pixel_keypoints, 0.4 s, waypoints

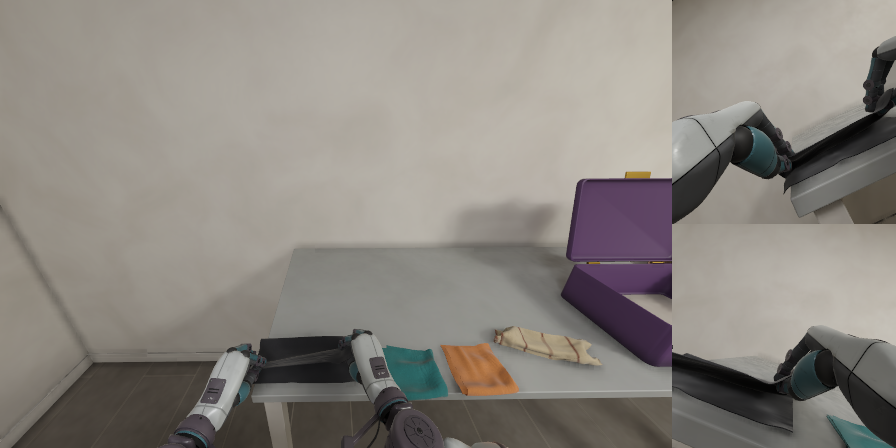R 29 322 622, -34 30 89, 0 -95 32, 0, tips 21 54 153, 32 64 155, 6 62 155. L -192 340 585, 15 32 94, 0 95 -32, 0, tips 20 -50 154, 33 -63 155, 6 -62 155. Base. Head 0 24. Camera 1389, 0 -91 -41

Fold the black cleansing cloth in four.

R531699497t501498500i498500500m500504499 L391731498t501498499i498499499m499498500 B500500500
